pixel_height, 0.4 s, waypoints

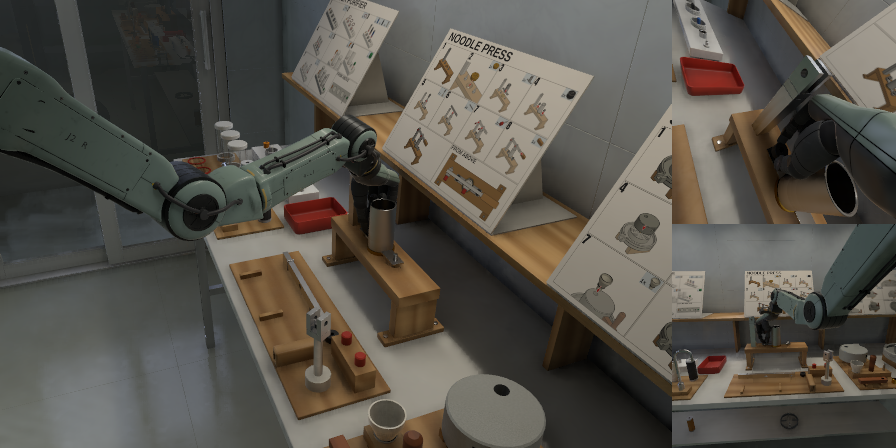R 85 601 1102, 0 100 0, 51 0 86, 10, tips 14 36 149, 24 75 150, 8 54 84, -14 50 75. Camera 746, 1 49 87, 100 -2 0

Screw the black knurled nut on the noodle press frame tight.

R367218146500500500506t505495499i497505499m500500500r500500500
